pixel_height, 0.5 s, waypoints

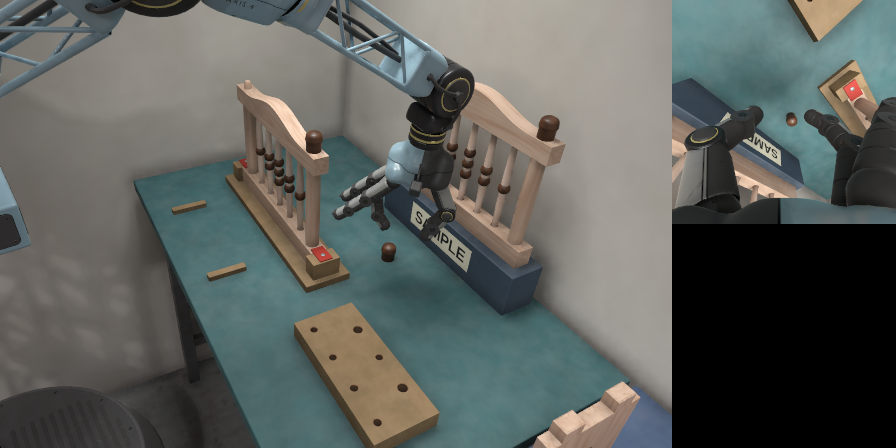R 156 595 825, -7 100 2, -96 -7 27, 56, tips 0 -41 176, 30 123 159, 0 39 178, -30 125 157. Base. Camera 758, 3 59 81, 100 -4 0

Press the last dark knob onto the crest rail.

R391218110500529498499t500500501i500503497m500500500r500500500 B500500500
